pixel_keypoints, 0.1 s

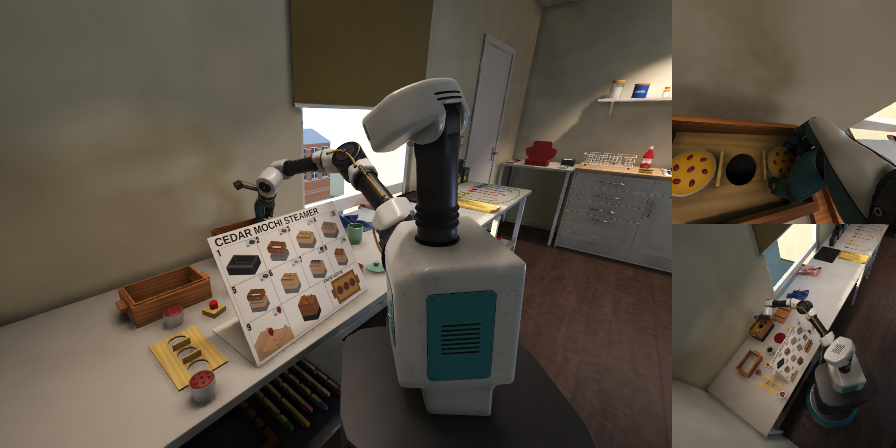R -301 7 1178, -15 95 27, -29 -30 91, 27, tips 14 17 124, 15 73 125, 6 45 63, -10 43 56, -22 42 51. Base. Camera 1399, 1 -94 -34

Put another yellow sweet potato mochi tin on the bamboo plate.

R425456500422503506422500495t501503499i501496499m500500500r500500500l500500500 B500500500
